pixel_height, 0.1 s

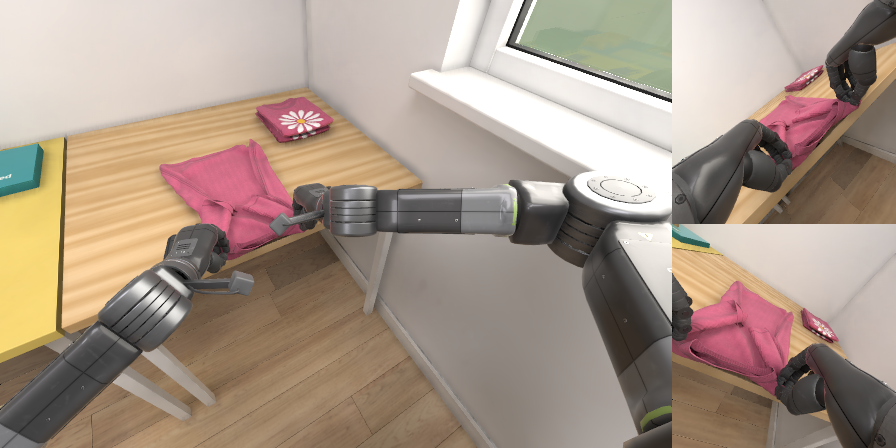R -56 455 423, -19 97 18, -38 -24 89, 0, tips 16 43 122, 21 57 125, 4 54 125, -13 50 122, -28 52 109. L -202 455 336, 4 91 42, 16 41 -90, 0, tips 17 -46 120, 21 -60 125, 4 -57 124, -12 -53 121, -27 -56 110. Base. Camera 479, 2 73 68, 100 -3 0

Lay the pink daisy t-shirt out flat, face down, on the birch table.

R303225023498500498500t502519491i499485494m500495497r500500500l500500500 L222257024498500501500t501487494i499514495m500505498r500500500l500499500 B500500500
